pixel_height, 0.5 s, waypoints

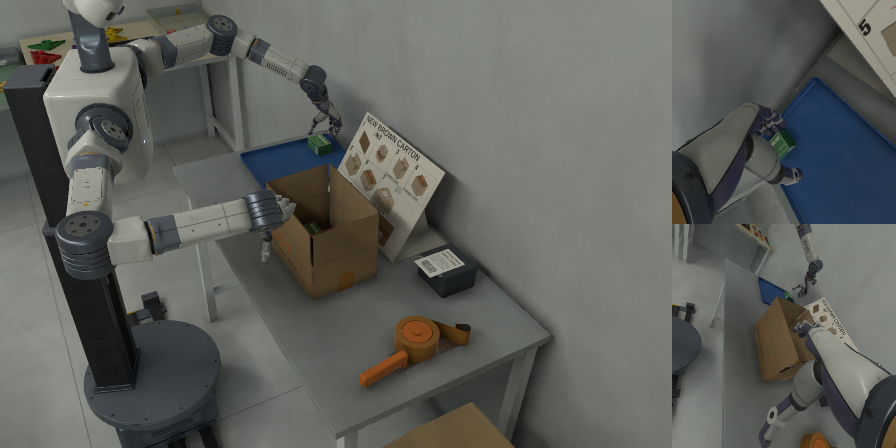R -148 871 1123, 1 98 17, 8 -17 98, 96, tips 15 -36 106, 21 130 107, 4 131 108, -13 130 104, -31 125 83. L -45 1018 1913, -36 92 11, -87 -29 -39, 73, tips 15 -3 124, 21 -91 126, 4 -91 126, -13 -91 122, -28 -93 108. Base. Camera 1154, 0 59 80, 100 0 0

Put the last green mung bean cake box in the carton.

R269238283t500500500i500500500m500500500r500500500l500500500 L320127099480482478499t500500500i500501500m500500500r500500500
